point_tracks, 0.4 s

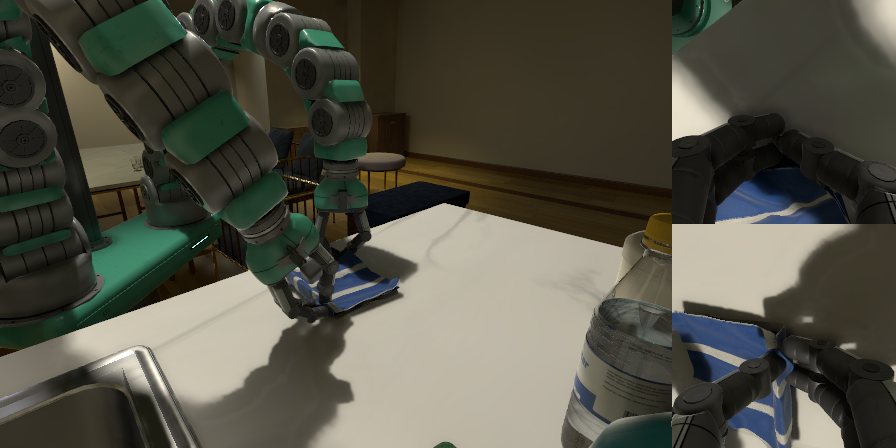R -23 107 499, 37 71 60, -71 63 -31, 0, tips 0 -7 146, 12 7 146, -12 7 147. L 10 57 664, 1 94 35, 100 -4 6, 0, tips 0 6 140, 12 -8 143, -12 -8 143. Camera 1211, -2 -94 -35
0: (278.5, 241.7, 0.427)
1: (323.8, 295.5, 0.502)
2: (313.3, 305.6, 0.496)
3: (0.000, -0.007, 0.146)
4: (0.012, 0.007, 0.146)
5: (-0.012, 0.007, 0.147)
10: (340.0, 191.1, 0.622)
11: (345.8, 253.9, 0.665)
12: (335.0, 254.3, 0.663)
13: (0.000, 0.006, 0.140)
14: (0.012, -0.008, 0.143)
15: (-0.012, -0.008, 0.143)

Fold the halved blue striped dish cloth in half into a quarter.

0: (278.5, 241.7, 0.427)
1: (323.8, 295.4, 0.502)
2: (313.2, 305.6, 0.496)
3: (0.000, 0.019, 0.130)
4: (0.012, -0.011, 0.137)
5: (-0.012, -0.014, 0.136)
10: (340.4, 190.9, 0.622)
11: (347.0, 253.7, 0.665)
12: (334.6, 254.2, 0.663)
13: (0.000, 0.011, 0.144)
14: (0.012, -0.010, 0.146)
15: (-0.012, -0.010, 0.146)
